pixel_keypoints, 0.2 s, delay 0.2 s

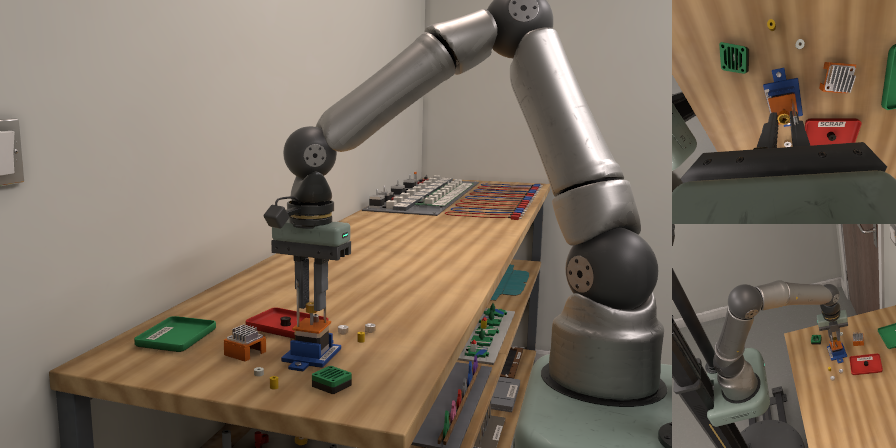R -37 116 1068, 0 98 20, -90 -8 44, 17. Camera 414, 0 -98 -20

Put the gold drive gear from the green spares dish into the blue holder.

R474510503481627506469624499
